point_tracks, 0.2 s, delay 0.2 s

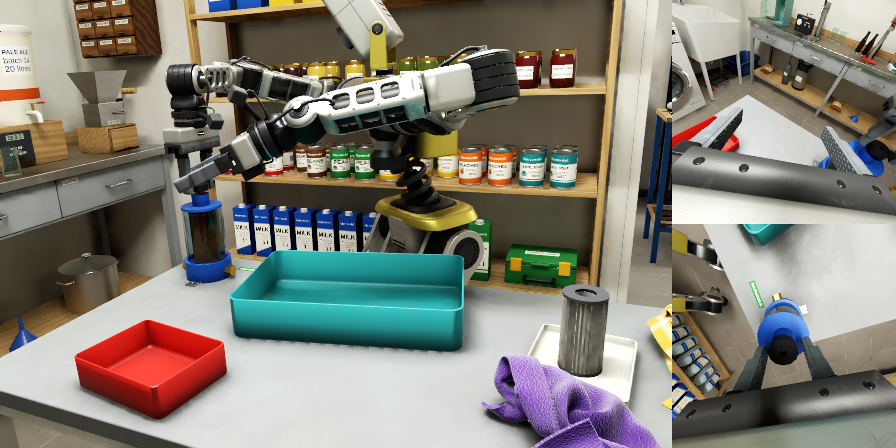R -282 -79 1116, 5 96 28, -48 27 -83, 49. L -237 -78 897, -90 43 10, -3 -28 96, 110. Base. Camera 421, -5 -96 -28
0: (190.0, 125.3, 1.082)
1: (208.6, 181.0, 1.145)
2: (185.3, 188.0, 1.087)
10: (255.7, 143.4, 0.885)
11: (199.3, 168.2, 0.959)
12: (181.8, 184.0, 0.834)
base: (0.000, 0.000, 0.000)

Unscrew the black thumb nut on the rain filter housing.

0: (190.0, 125.3, 1.082)
1: (214.2, 183.3, 1.119)
2: (180.2, 185.5, 1.113)
